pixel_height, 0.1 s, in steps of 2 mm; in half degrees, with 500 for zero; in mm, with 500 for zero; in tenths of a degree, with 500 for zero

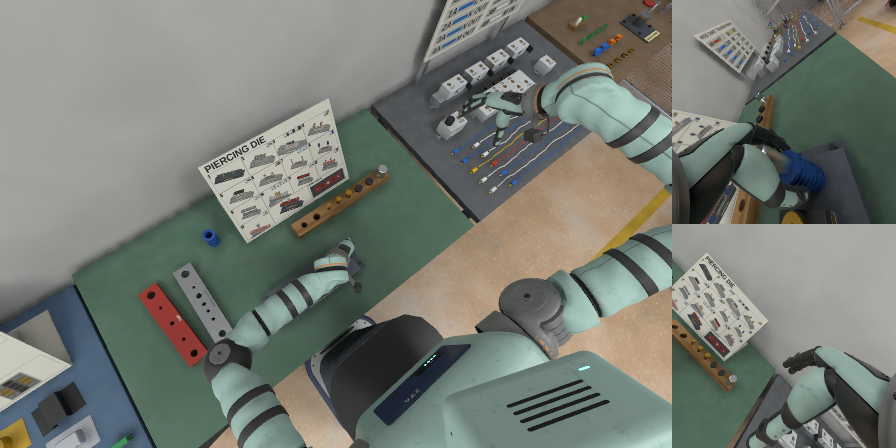R 362 540 446, 0 100 0, -61 0 79, 81, tips 13 -10 103, 20 89 104, 5 90 105. L 98 909 245, 0 100 0, -39 0 -92, 45, tips 13 -10 104, 20 -68 105, 6 -68 105. Base. Camera 1844, 8 93 36, 100 -8 0

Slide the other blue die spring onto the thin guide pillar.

R479126652t500500500i500500500m500500500 L344253481500500500501t500500500i500500500m500500500
